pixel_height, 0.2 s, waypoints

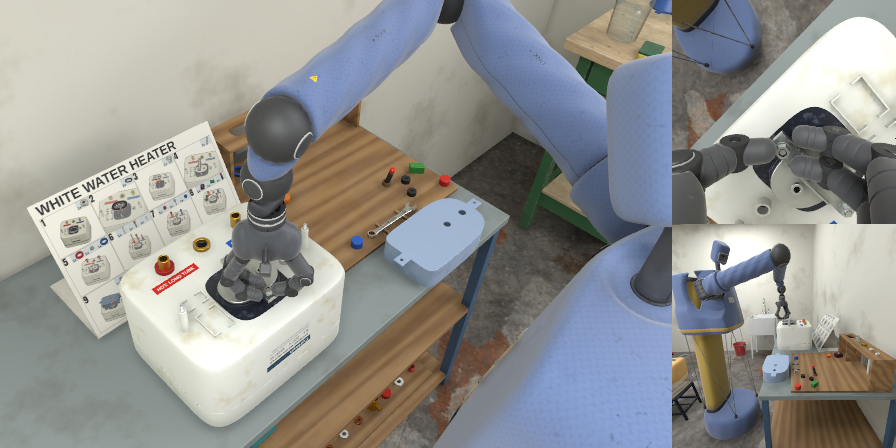R -63 873 715, -1 100 0, -100 -1 2, 13, tips 0 -19 159, 15 17 160, -15 17 160. Base. Camera 1113, 5 70 71, 100 -7 0

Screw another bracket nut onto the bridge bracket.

R268291240501452500501i500499500m500500500 B500500500
